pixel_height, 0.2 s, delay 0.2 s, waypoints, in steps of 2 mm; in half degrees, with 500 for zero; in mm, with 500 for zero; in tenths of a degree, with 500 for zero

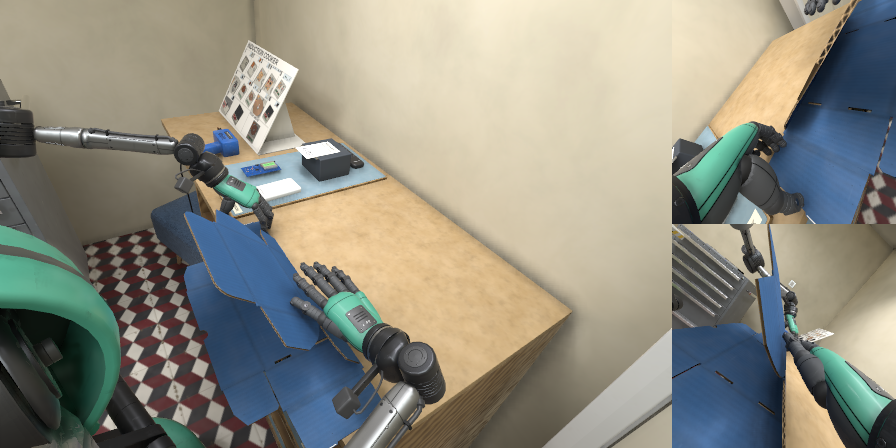R 15 530 387, -32 84 43, -51 -54 67, 29, tips 56 103 75, 27 141 100, 4 153 102, -17 145 97, -40 122 85. L -178 550 669, 1 100 0, -100 1 3, 70, tips 14 -3 124, 21 -88 125, 4 -88 125, -12 -90 122, -28 -92 108. Base. Camera 1366, 5 61 79, 100 -7 0

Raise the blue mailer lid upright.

R355293433502499501502t502499501i500503497m500500500r500499501l500500500 L245231402500500500496t501496501i500501500m500499501r500500500l500500500 B500501500
